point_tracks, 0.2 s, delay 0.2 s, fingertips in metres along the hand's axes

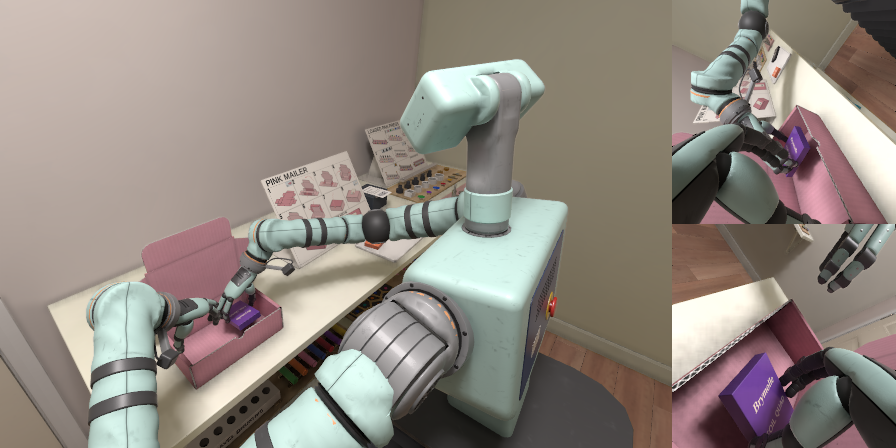R -235 209 809, -12 81 57, -68 35 -64, 53, tips 12 6 105, 18 73 105, 3 70 105. L -265 210 641, -18 75 64, -51 48 -71, 66, tips 12 0 104, 18 -78 106, 4 -79 105. Base. Camera 632, 0 -88 -47
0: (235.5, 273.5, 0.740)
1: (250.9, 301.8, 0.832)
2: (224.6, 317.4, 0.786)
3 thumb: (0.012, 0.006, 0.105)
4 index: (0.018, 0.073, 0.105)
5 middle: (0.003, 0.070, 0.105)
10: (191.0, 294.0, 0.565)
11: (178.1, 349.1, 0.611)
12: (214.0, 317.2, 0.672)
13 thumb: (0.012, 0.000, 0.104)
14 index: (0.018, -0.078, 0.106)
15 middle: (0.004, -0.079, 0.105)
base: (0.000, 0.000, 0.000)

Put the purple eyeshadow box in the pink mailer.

0: (238.7, 290.0, 0.762)
1: (250.0, 317.5, 0.849)
2: (231.0, 329.5, 0.814)
3 thumb: (0.013, 0.015, 0.105)
4 index: (0.017, 0.066, 0.105)
5 middle: (0.003, 0.068, 0.105)
10: (191.3, 293.9, 0.564)
11: (178.3, 349.0, 0.610)
12: (214.3, 317.0, 0.671)
14 index: (0.018, -0.079, 0.106)
